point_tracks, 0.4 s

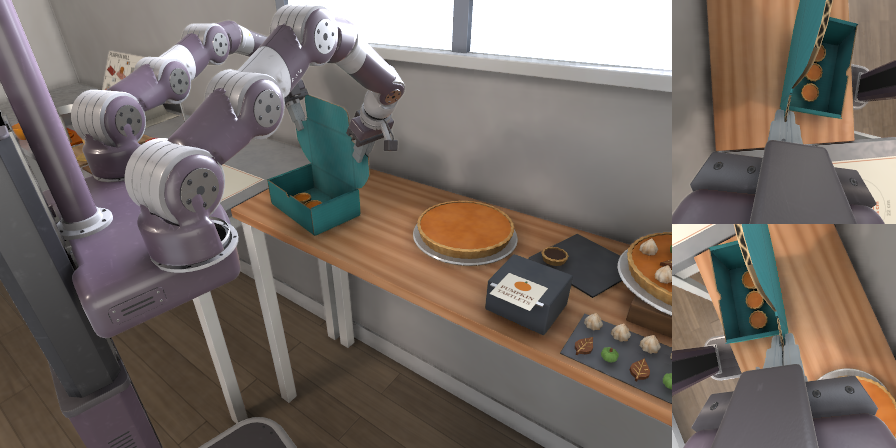R 61 -172 1179, -20 53 82, 82 -37 43, 6. L -100 -286 1379, 37 92 11, -81 38 -45, 2. Base. Camera 675, -9 -84 -53
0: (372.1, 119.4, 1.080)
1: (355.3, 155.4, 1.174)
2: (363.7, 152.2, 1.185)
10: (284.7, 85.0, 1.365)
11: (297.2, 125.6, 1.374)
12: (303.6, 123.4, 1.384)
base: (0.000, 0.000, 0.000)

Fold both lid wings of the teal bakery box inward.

0: (362.5, 122.6, 1.071)
1: (351.4, 156.3, 1.172)
2: (360.1, 153.8, 1.178)
10: (277.2, 87.6, 1.353)
11: (294.6, 127.1, 1.367)
12: (300.3, 124.2, 1.381)
